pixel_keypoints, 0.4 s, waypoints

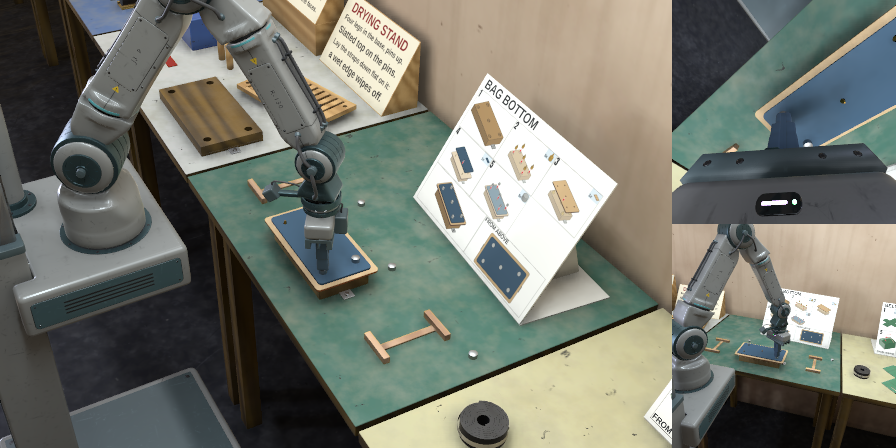R -24 69 1602, 1 80 60, 10 -60 80, 0. Base. Camera 1090, 0 -80 -60

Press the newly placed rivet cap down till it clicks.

R486486506485572504487558507 B500500500
